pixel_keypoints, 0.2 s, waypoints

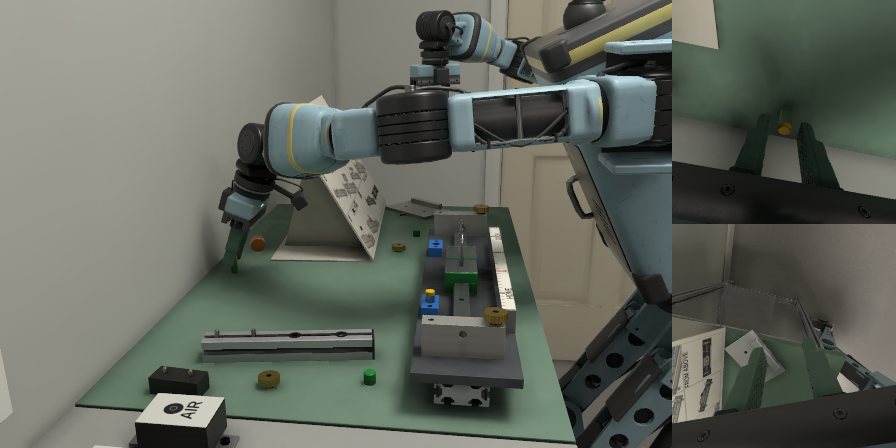R 240 -264 1586, 3 96 28, 96 -11 27, 36. L -182 55 1156, -31 89 32, -17 28 -94, 28. Base. Camera 1268, -3 -96 -28

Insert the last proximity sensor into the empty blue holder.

R597261500586338500607336500 L415453500396548511398542488 B500500500
